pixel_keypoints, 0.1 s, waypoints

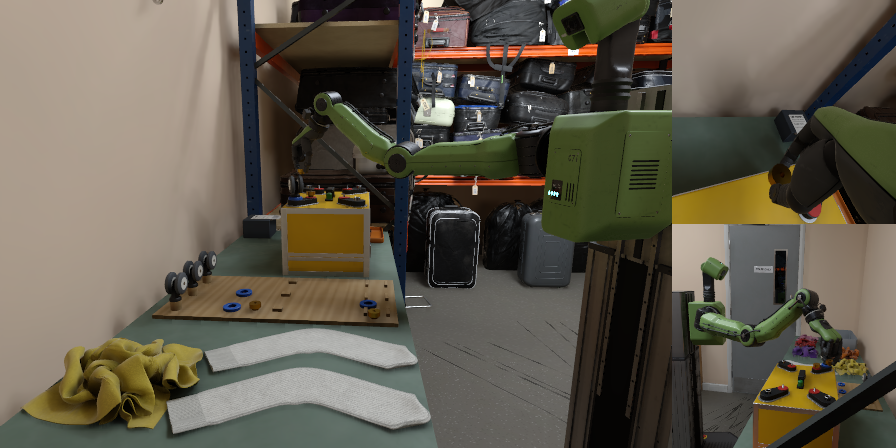R -107 -177 1324, -1 99 17, -68 -13 72, 10, tips 15 31 124, 15 66 125, 7 45 62, -10 43 56. Base. Camera 391, 0 -98 -20

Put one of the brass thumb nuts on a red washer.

R471361519472417522469417517t502518493i503480494m500500500r500500500 B500500500
